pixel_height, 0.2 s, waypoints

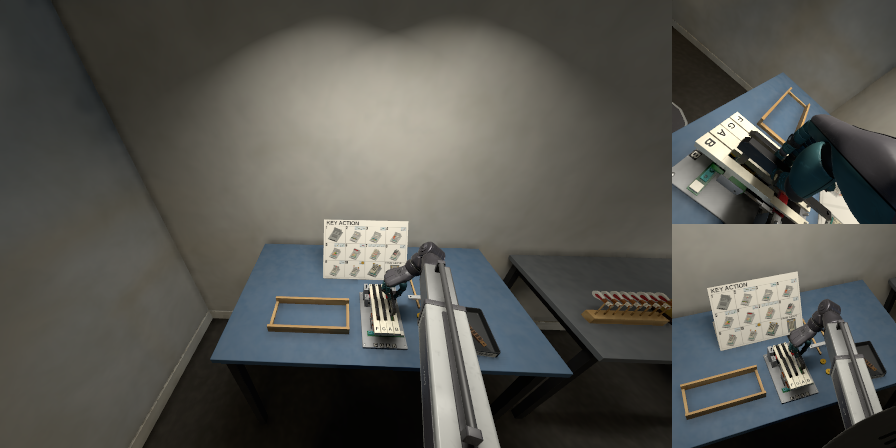R 218 718 570, -2 100 -2, -100 -2 -1, 7, tips 15 36 122, 24 58 122, 6 58 123, -8 29 71, -16 29 62. Base. Camera 872, 0 56 83, 100 0 0

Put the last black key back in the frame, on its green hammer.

R390298137497500500493t501511496i499494498m500494497r500500498l501500502 B500500500
